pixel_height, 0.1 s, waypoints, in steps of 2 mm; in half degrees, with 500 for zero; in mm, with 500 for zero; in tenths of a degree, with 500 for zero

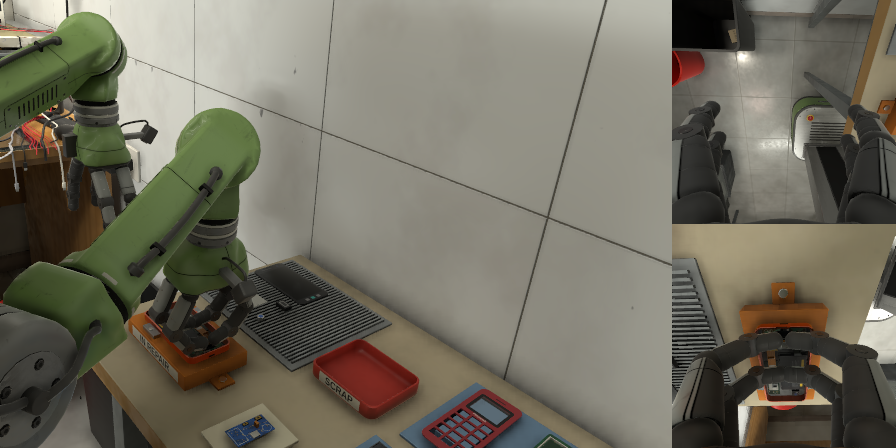R -126 430 599, -8 99 9, -74 0 -68, 2, tips 18 -8 132, 18 9 132, -18 5 129, -18 -5 129. L -322 379 818, 0 100 0, 68 0 -73, 126, tips 18 74 147, 18 -74 147, -18 -74 147, -18 74 147. Base. Camera 1205, 4 40 92, 99 -10 0

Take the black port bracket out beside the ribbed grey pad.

R200334389500500500498t500509493i500486491m500490495r500510494 L103215413500500500500 B500500500
